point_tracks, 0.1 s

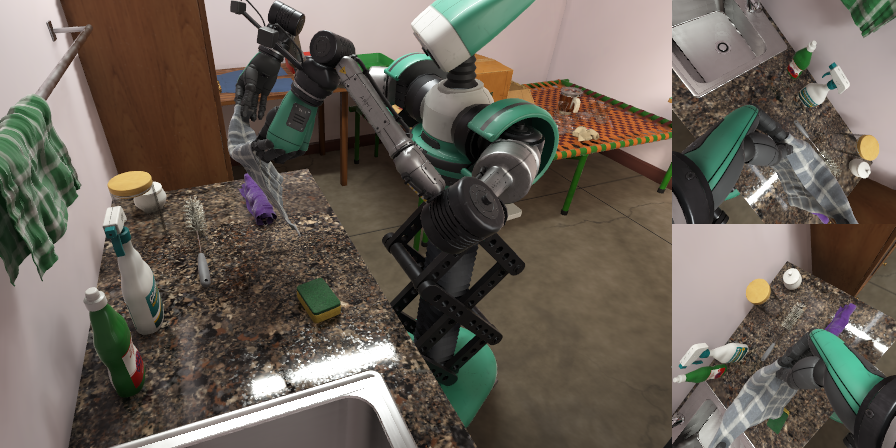R -204 -245 941, -12 94 -31, -59 18 78, 0, tips 14 42 124, 22 48 125, 3 48 126, -13 47 121, -28 49 109. L -143 -145 796, -59 18 79, 12 -94 31, 0, tips 16 -42 124, 22 -51 126, 7 -48 125, -13 -47 121, -27 -49 110. Base. Camera 826, -1 -82 -57
0: (251.6, 65.5, 0.978)
1: (243.5, 109.2, 0.933)
2: (239.6, 112.7, 0.949)
3: (0.014, 0.042, 0.124)
4: (0.022, 0.048, 0.125)
5: (0.003, 0.048, 0.126)
6: (-0.013, 0.047, 0.121)
7: (-0.028, 0.049, 0.109)
10: (290.2, 120.6, 0.702)
11: (258.4, 139.8, 0.799)
12: (256.5, 149.4, 0.793)
13: (0.016, -0.042, 0.124)
14: (0.022, -0.051, 0.126)
15: (0.007, -0.048, 0.125)
16: (-0.013, -0.047, 0.121)
17: (-0.027, -0.049, 0.110)
base: (0.000, 0.000, 0.000)

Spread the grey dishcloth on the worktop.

0: (252.8, 78.8, 0.996)
1: (248.6, 123.8, 0.955)
2: (245.4, 127.3, 0.972)
3: (0.020, 0.081, 0.102)
4: (0.018, 0.026, 0.113)
5: (0.006, 0.036, 0.119)
6: (-0.013, 0.048, 0.121)
7: (-0.028, 0.050, 0.109)
10: (290.4, 137.8, 0.719)
11: (263.5, 156.1, 0.821)
12: (262.5, 165.8, 0.816)
13: (0.021, -0.080, 0.102)
14: (0.018, -0.027, 0.114)
15: (0.005, -0.039, 0.120)
16: (-0.013, -0.048, 0.121)
